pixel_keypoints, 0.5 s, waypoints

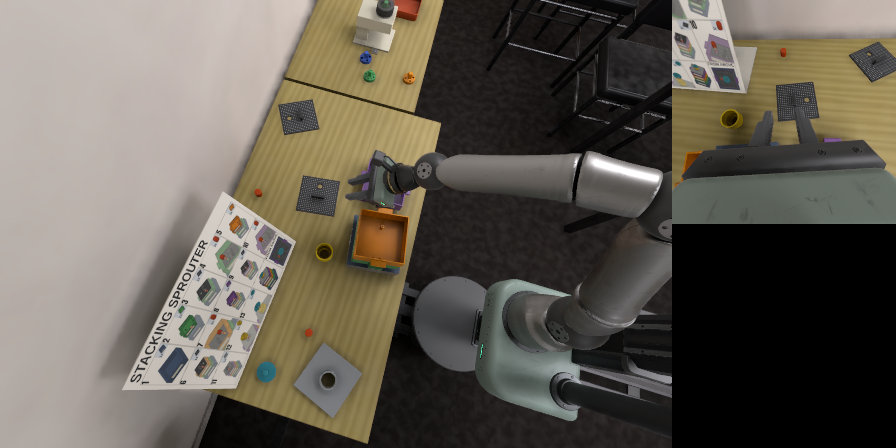R 42 -90 795, -71 9 70, 17 -94 29, 32. Base. Camera 906, 4 -29 -96

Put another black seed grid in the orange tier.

R516426584482452575485427574
